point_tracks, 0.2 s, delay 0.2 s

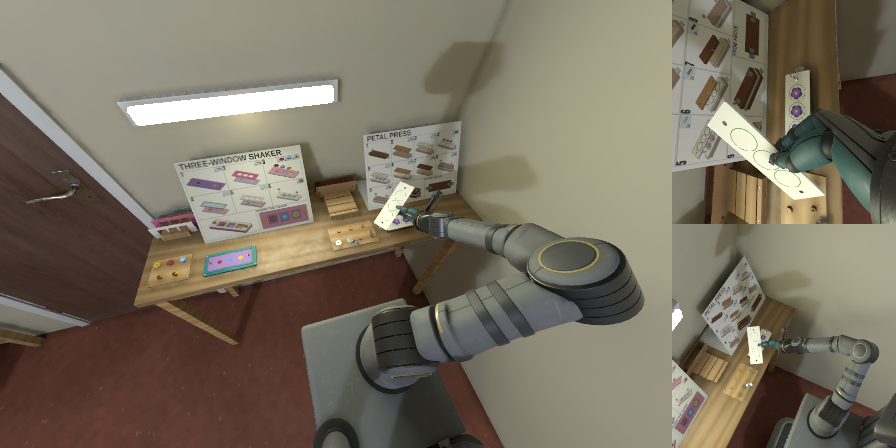R 227 -54 795, -63 -44 64, 54 34 77, 0, tips 13 32 105, 18 43 106, 3 44 105. Base. Camera 1543, 0 -62 -79
0: (429.4, 222.6, 0.719)
1: (398.0, 206.7, 0.788)
2: (399.8, 208.9, 0.803)
3: (0.013, 0.032, 0.105)
4: (0.018, 0.043, 0.106)
5: (0.003, 0.044, 0.105)
base: (0.000, 0.000, 0.000)

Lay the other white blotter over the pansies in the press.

0: (431.8, 230.5, 0.737)
1: (406.1, 208.8, 0.807)
2: (406.7, 212.2, 0.822)
3: (0.014, 0.042, 0.101)
4: (0.018, 0.037, 0.104)
5: (0.003, 0.041, 0.104)
